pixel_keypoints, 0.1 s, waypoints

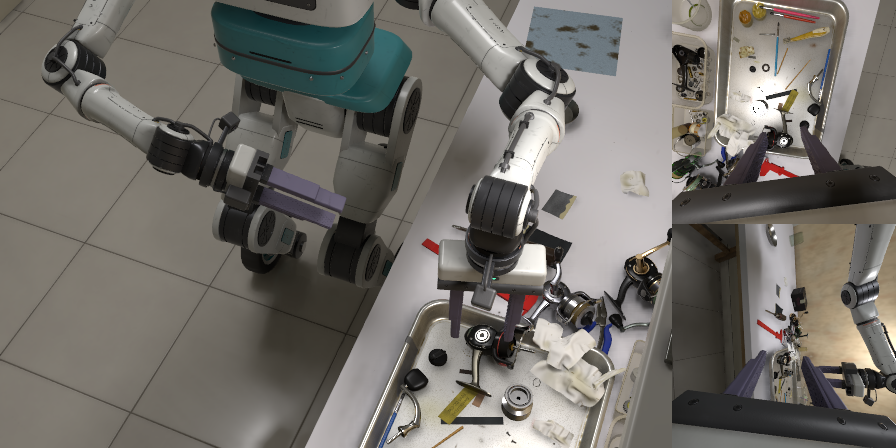R -7 -19 1349, 93 36 10, 22 -32 -92, 65. L 199 142 1205, 5 62 78, -99 -5 11, 60. Camera 1954, -5 -62 -78

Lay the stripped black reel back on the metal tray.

done
